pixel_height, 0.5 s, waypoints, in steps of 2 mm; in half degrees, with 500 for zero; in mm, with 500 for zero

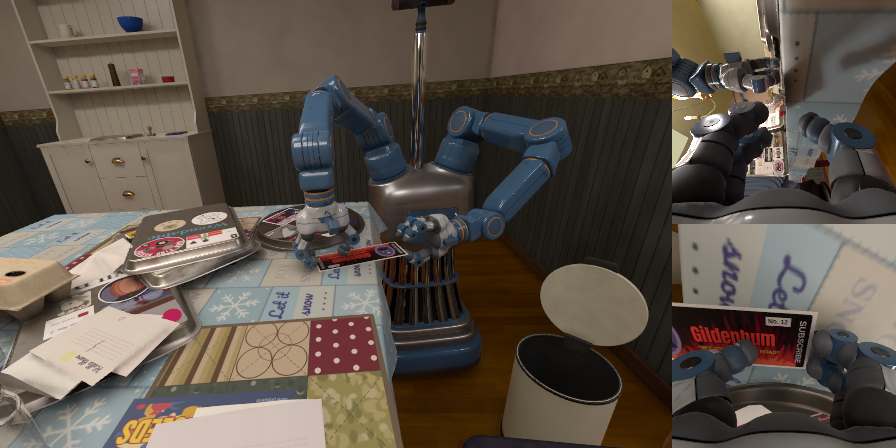R -39 312 602, 4 100 1, -96 4 -26, 46, tips 0 -35 108, 15 33 109, -15 33 110. L 147 328 659, -94 3 -35, 3 100 1, 26, tips 0 25 115, 15 -23 117, -15 -23 117. Camera 1092, -2 38 93, 100 6 0

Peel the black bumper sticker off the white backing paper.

R326253389501500501499t500500500i500500501m500500500 L396246381500500500495t500499500i500502499m500502499
